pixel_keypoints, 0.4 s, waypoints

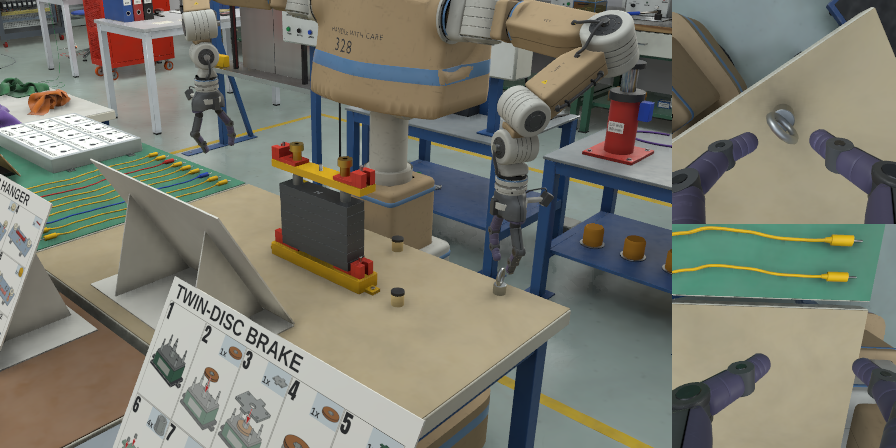R -324 -204 1864, 1 91 41, 71 -29 64, 64, tips 0 -19 146, 0 62 147. L 330 71 1408, 1 91 41, 25 39 -89, 40, tips 0 28 146, 0 -28 147. Base. Camera 1510, -1 -91 -40

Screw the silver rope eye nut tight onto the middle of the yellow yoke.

R372315500t500500499i500500500 L669468501671563499657542502t500500500i500499500 B500500500
